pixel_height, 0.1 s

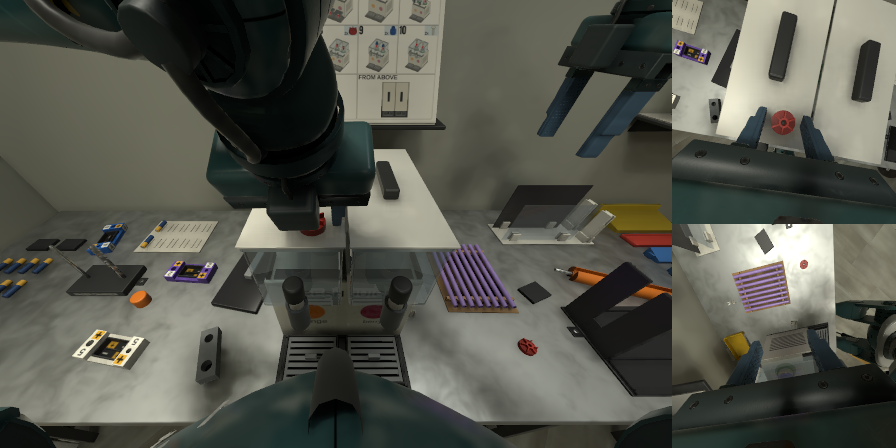R 314 111 305, 0 100 0, 0 0 -100, 63. L -29 166 204, 1 88 48, 100 -2 1, 48. Base. Head 0 41. Camera 532, 0 66 75, 100 0 0

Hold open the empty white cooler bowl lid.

R568136421 L310211372500501501500 B500500500 E500500
